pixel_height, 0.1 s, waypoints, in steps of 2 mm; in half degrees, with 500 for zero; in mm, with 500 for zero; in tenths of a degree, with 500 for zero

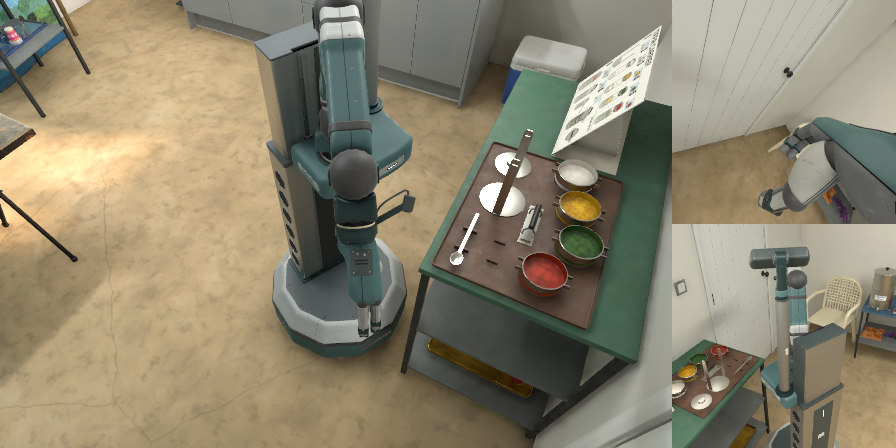R 32 699 358, 5 100 0, -2 0 -100, 59, tips 15 10 124, 21 84 126, 4 85 125. Base. Camera 1841, -3 79 61, 100 4 0

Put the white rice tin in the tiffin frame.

R383295571501499497487t500508500i500493500m500492500 B500500500
